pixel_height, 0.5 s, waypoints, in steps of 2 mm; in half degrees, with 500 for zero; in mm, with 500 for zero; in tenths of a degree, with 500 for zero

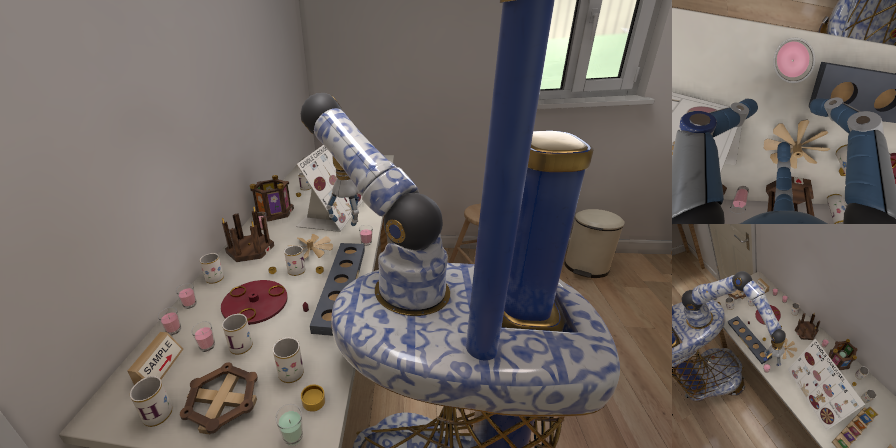R -6 570 1154, -2 100 -1, -55 -2 -83, 68, tips 0 -42 146, 36 21 147, -36 21 147. Base. Camera 1491, -4 46 89, 100 8 0

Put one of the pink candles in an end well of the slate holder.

R358214466499519500501t500500500i500500500m500500500 B500500500
